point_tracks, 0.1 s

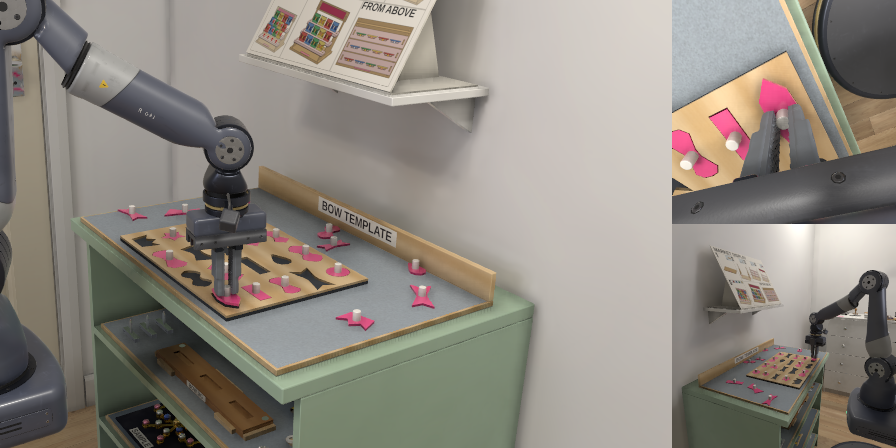R -167 94 1262, -5 94 34, -89 11 -43, 11. Base. Camera 568, 5 -94 -34
0: (225.6, 210.4, 1.221)
1: (235.0, 283.2, 1.269)
2: (215.6, 286.2, 1.255)
base: (0.000, 0.000, 0.000)

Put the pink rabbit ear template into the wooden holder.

0: (225.9, 213.2, 1.225)
1: (234.0, 285.9, 1.272)
2: (217.2, 288.4, 1.260)
